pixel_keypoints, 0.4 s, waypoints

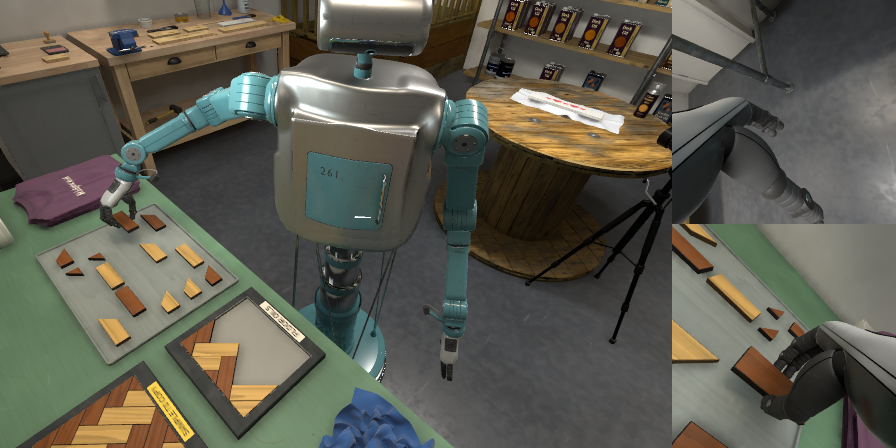R -670 -13 1172, -6 75 66, -65 47 -59, 32, tips 15 22 124, 23 68 125, 6 69 125. L 363 436 1215, 24 51 83, 19 -86 47, 96, tips 15 12 123, 21 -106 124, 4 -106 125. Base. Camera 1680, 7 -75 -66

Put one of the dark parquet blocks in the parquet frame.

R276447500294488497282496504t501506499i500496499m500498499 L610685500610670500608725500 B469473589
